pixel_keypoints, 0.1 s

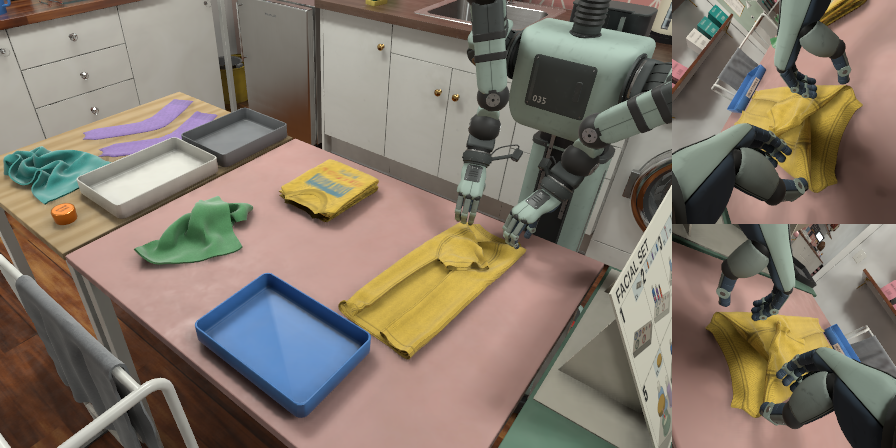R 311 -21 1192, 0 80 60, -37 56 -74, 34, tips 12 16 105, 18 63 105, 4 63 105, -10 63 102. L 399 28 1123, 0 81 59, 92 -23 31, 33, tips 13 -16 104, 17 -62 105, 3 -62 105, -10 -64 102. Base. Camera 1534, 0 -81 -59

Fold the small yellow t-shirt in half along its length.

R640422506634479506629499502t500500500i500500500m500500500r500500500 L692453505689518505670527504t500500500i500500500m500499500r500500500 B500500500
